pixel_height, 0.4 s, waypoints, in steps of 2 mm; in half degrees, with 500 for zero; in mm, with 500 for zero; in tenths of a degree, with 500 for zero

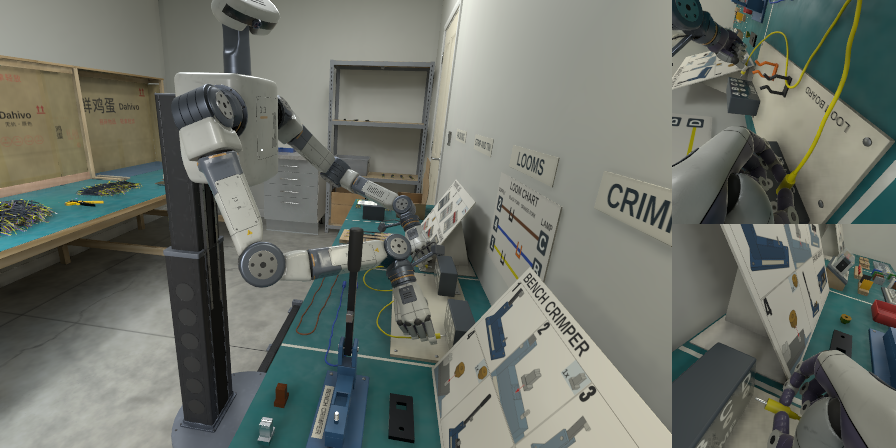R 239 494 693, 42 91 -5, -11 -1 -99, 1, tips 19 35 107, 20 56 108, 6 46 62, -10 43 55, -22 42 50. L 318 488 1076, 53 84 -13, 24 0 97, 1, tips 17 -35 107, 18 -57 108, 7 -45 63, -10 -43 56, -22 -42 51. Base. Camera 1333, 1 31 95, 100 -4 0

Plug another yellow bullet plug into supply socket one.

R434340419500500501499t501507497i501491494m500500500r500500500l500500500 L428267422500493499499t502481487i504517489m500500500r500500500l500500500 B500500500
